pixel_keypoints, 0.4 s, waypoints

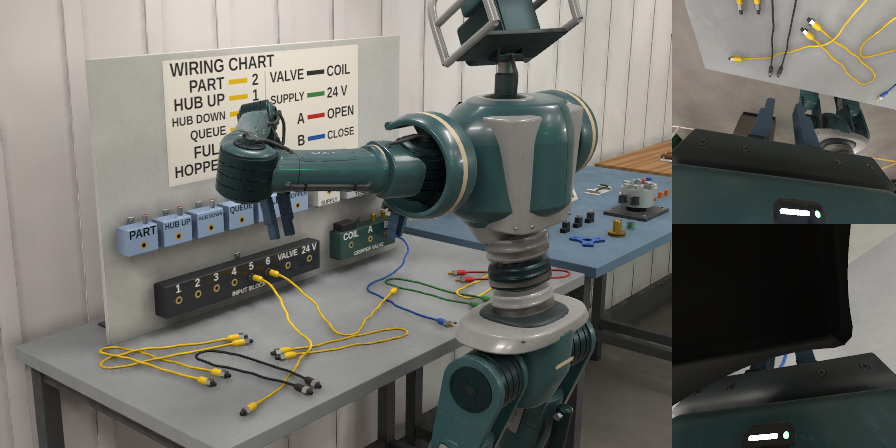R 155 22 2401, -19 88 43, 67 -20 72, 24. L -100 13 1670, 20 98 8, 68 -19 70, 27. Base. Camera 723, -1 -97 -26

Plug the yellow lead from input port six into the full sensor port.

R573436467557501472574496469 L432413500 B500500500
